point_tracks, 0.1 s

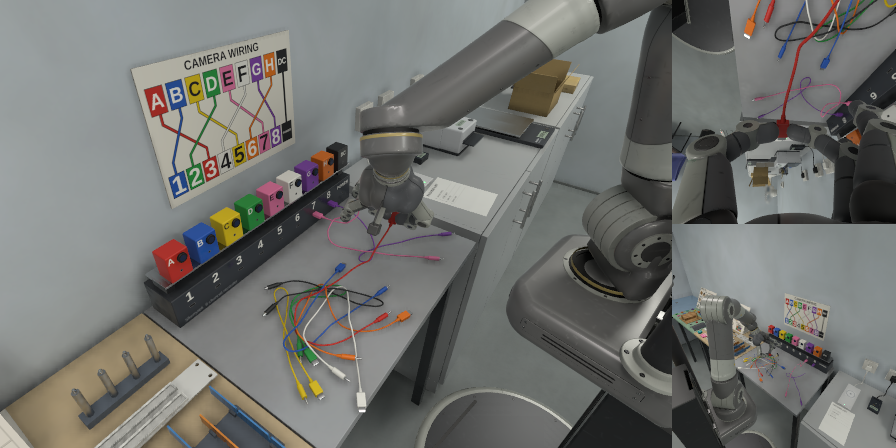R 116 -12 809, 14 42 90, -90 -33 29, 9, tips 0 -18 159, 30 93 177, 0 14 161, -30 94 177. Base. Camera 1558, 1 -80 -60
0: (390.9, 187.8, 0.701)
1: (398.2, 219.3, 0.805)
2: (385.0, 214.7, 0.813)
3: (0.000, -0.018, 0.159)
4: (0.030, 0.093, 0.177)
5: (0.000, 0.014, 0.161)
6: (-0.030, 0.094, 0.177)
base: (0.000, 0.000, 0.000)

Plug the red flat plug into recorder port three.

0: (377.4, 188.1, 0.691)
1: (380.9, 220.3, 0.796)
2: (371.3, 217.8, 0.800)
3: (0.000, -0.009, 0.153)
5: (0.000, -0.003, 0.151)
6: (-0.030, 0.095, 0.176)
